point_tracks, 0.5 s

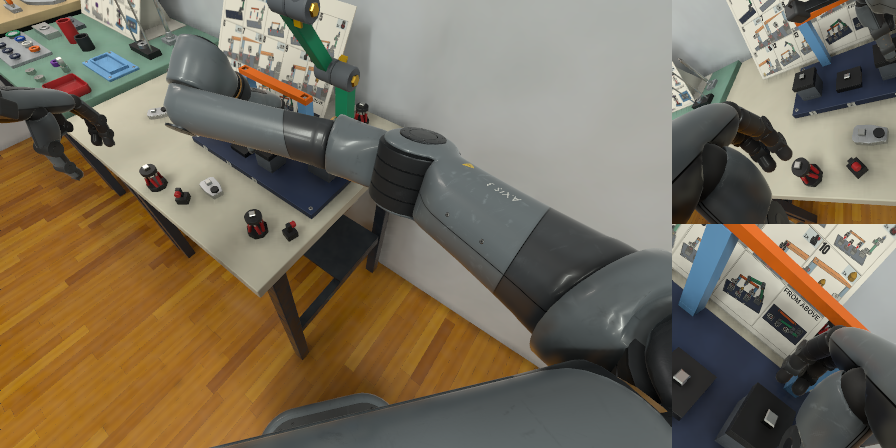R -153 -190 663, 1 60 80, 60 -64 48, 64, tips 17 6 124, 27 87 125, 6 87 125, -13 40 66. L -396 -112 488, -1 59 81, -9 81 -59, 60, tips 17 -8 123, 27 -85 125, 6 -85 124, -13 -40 66. Base. Head -11 54. Camera 523, 0 -58 -81
0: (252.3, 81.8, 0.568)
1: (250.4, 145.6, 0.643)
2: (278.0, 126.0, 0.684)
3: (0.017, 0.006, 0.124)
4: (0.027, 0.087, 0.125)
5: (0.006, 0.087, 0.125)
6: (-0.013, 0.040, 0.066)
10: (25.7, 80.2, 0.391)
11: (71.9, 170.4, 0.464)
12: (100.3, 136.7, 0.511)
13: (0.017, -0.008, 0.123)
14: (0.027, -0.085, 0.125)
15: (0.006, -0.085, 0.124)
16: (-0.013, -0.040, 0.066)
base: (0.000, 0.000, 0.000)
head: (-0.199, 0.947)

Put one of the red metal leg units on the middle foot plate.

0: (266.2, 96.0, 0.507)
1: (271.5, 167.0, 0.579)
2: (285.0, 139.3, 0.627)
3: (0.016, 0.006, 0.124)
5: (0.006, 0.086, 0.125)
6: (-0.013, 0.041, 0.066)
10: (71.6, 95.3, 0.405)
11: (107.9, 180.2, 0.479)
12: (135.1, 147.0, 0.526)
13: (0.017, -0.009, 0.123)
